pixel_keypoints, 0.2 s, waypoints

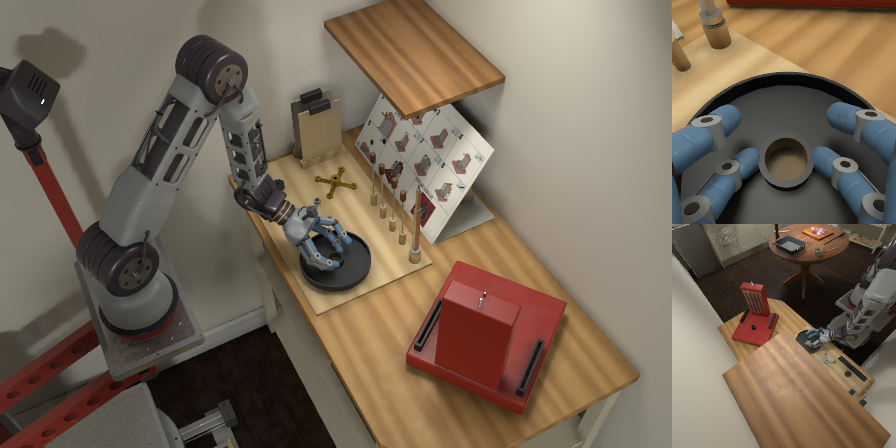R 1 72 1725, 77 60 21, -40 71 -58, 58, tips 18 -37 147, 18 37 146, -18 27 150, -18 -25 150. Base. Camera 1421, -5 -64 -77

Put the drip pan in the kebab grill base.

R462489486507518485496550487t500500500i500500500m500486497r500514497 B500500500
